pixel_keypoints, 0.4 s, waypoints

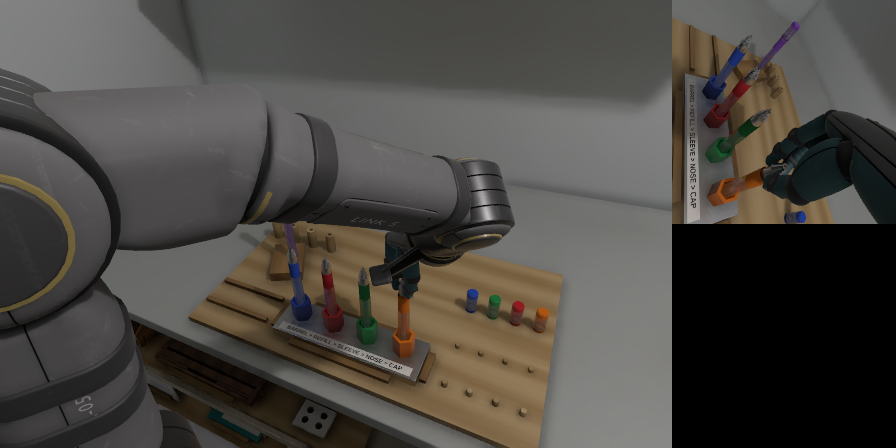R 88 79 550, 9 80 59, -25 -55 80, 5, tips 12 29 104, 21 47 105, 5 47 105. Base. Camera 1354, -9 -80 -59

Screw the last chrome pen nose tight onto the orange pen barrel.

R566477498563598506569583493t503510497i498494498m500497498 B500500500
